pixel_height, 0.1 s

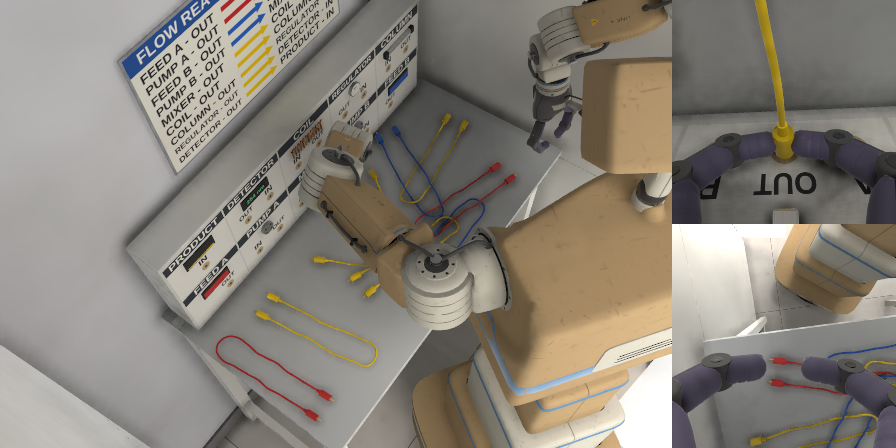R 337 1163 838, 14 98 -16, -74 0 -67, 22, tips 0 -20 130, 0 19 131. L -154 1353 868, -34 90 27, -62 0 -78, 8, tips 0 12 130, 0 -12 131. Base. Camera 1390, -7 86 50, 100 9 0

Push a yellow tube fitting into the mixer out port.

R551141227500500500499t500500500i500500500 L321189055499502500508t500505499i500495499 B500500500
